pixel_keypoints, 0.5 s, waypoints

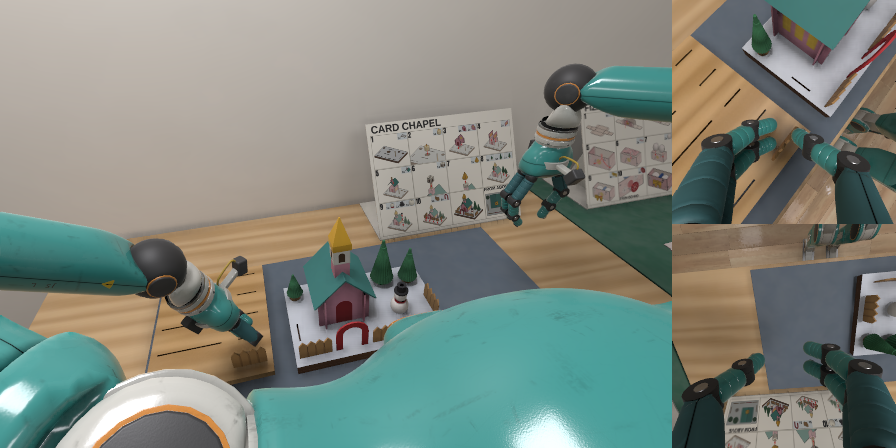R 372 -20 717, 3 81 58, -98 14 -15, 42, tips 0 -30 145, 12 29 147, -12 29 147. L -150 182 634, 29 55 78, 76 36 -54, 16, tips 0 17 145, 12 -16 146, -12 -16 146. Base. Camera 1429, -3 -82 -58

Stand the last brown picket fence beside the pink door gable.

R709397500706480501675486500t500500500i500500500m500500500 L347621513402678485398658491t500500500i500500500m500500500
